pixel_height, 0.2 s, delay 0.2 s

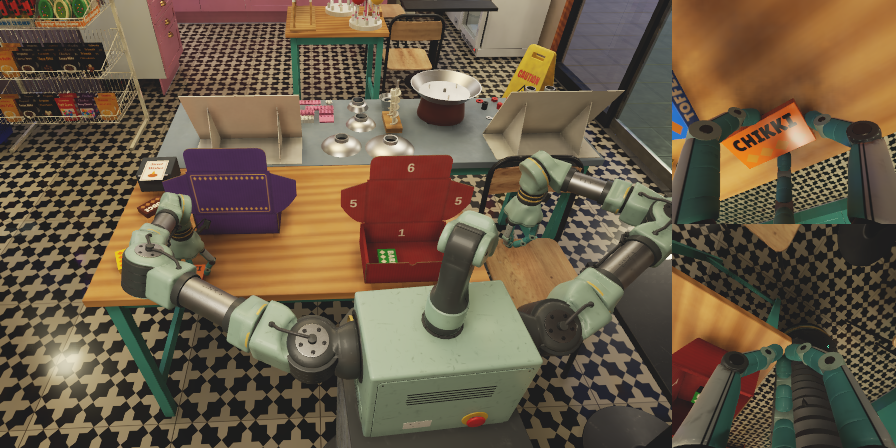R 493 850 869, 0 100 -1, 11 -1 -99, 4, tips 0 -10 147, 9 5 146, -8 5 147. L -399 969 857, 0 100 0, 100 0 3, 58, tips 0 35 146, 34 -19 146, -33 -18 146. Base. Camera 985, 1 67 74, 100 -1 0

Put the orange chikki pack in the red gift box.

R511241135500500500501t500500500i500500500m500500500 L189259063500500500484t500493498i487507497m513506496 B500500500
